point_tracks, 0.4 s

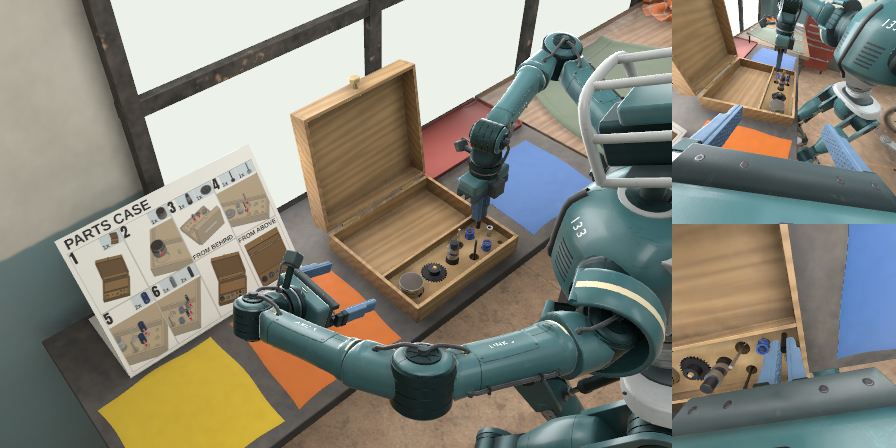R 316 -24 1500, 6 72 69, 75 -49 44, 9. L 19 112 1219, 72 -17 67, 65 51 -57, 110. Base. Camera 1907, -5 -72 -69
0: (483.5, 169.9, 1.417)
1: (474.1, 215.1, 1.494)
2: (482.7, 208.9, 1.507)
10: (294.2, 302.3, 1.139)
11: (370.0, 306.4, 1.182)
12: (322.4, 265.7, 1.256)
base: (0.000, 0.000, 0.000)

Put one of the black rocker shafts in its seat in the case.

0: (483.2, 172.2, 1.421)
1: (475.1, 216.2, 1.500)
2: (481.2, 211.8, 1.509)
